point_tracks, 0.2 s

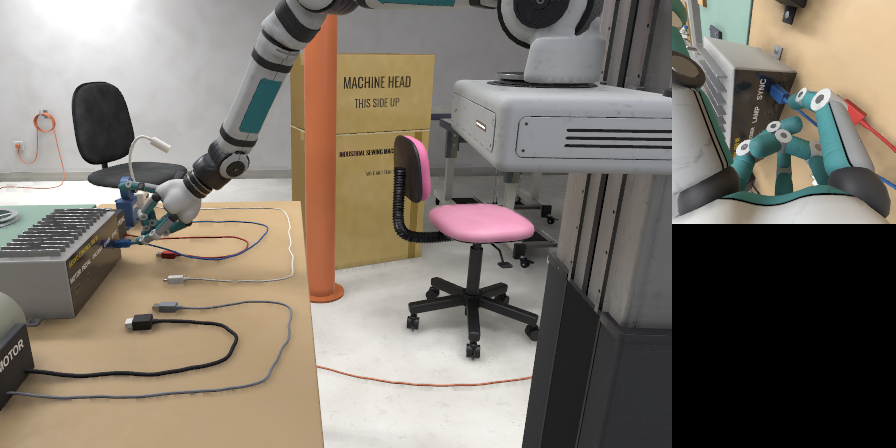R -415 19 1127, -77 63 14, 57 76 -31, 92, tips 0 -118 127, 21 -7 146, -13 -17 93, -13 18 147, 12 4 124. Camera 452, 1 -95 -32
0: (181.9, 196.5, 1.110)
1: (129.6, 212.3, 1.144)
2: (153.2, 252.3, 1.109)
3: (0.000, -0.118, 0.127)
4: (0.021, -0.007, 0.146)
5: (-0.013, -0.017, 0.093)
6: (-0.013, 0.018, 0.147)
7: (0.012, 0.004, 0.124)

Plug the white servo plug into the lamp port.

0: (192.3, 191.2, 1.094)
1: (138.2, 207.9, 1.125)
2: (163.5, 248.2, 1.092)
3: (0.000, -0.119, 0.127)
7: (0.013, 0.004, 0.123)
